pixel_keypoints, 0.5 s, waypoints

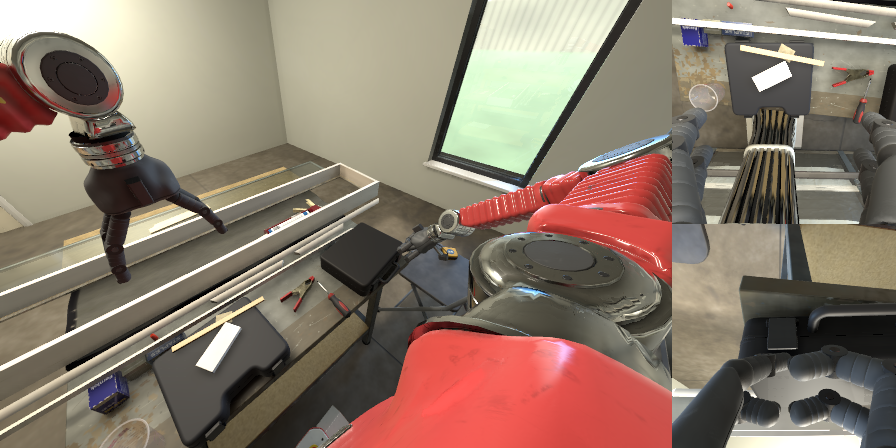R 250 98 831, -40 43 81, -66 48 -58, 0, tips 0 0 147, 18 11 108, -18 12 108, -18 -12 108. L -274 32 377, 0 77 64, 70 -46 55, 126, tips 18 74 147, 18 -74 147, -18 -74 147, -18 74 147. Camera 686, 0 -77 -64

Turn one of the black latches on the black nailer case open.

R588524513567540511565544511i500500500m500500500r500500500 L296432499
